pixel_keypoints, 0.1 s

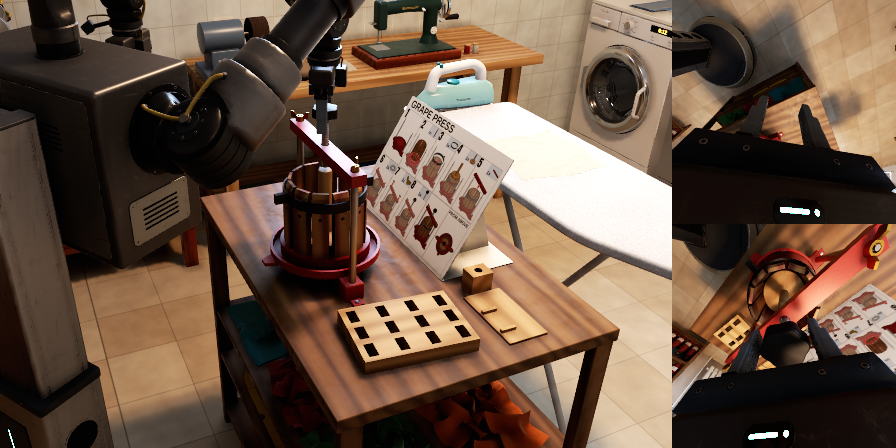R -25 -208 1436, -1 87 50, 9 -50 86, 63. L -451 -306 1595, -1 87 50, 28 -48 83, 44. Base. Camera 1681, 1 -87 -50

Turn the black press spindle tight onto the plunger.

R487258500486352512488340488 L292215500307288500292302500 B500500500
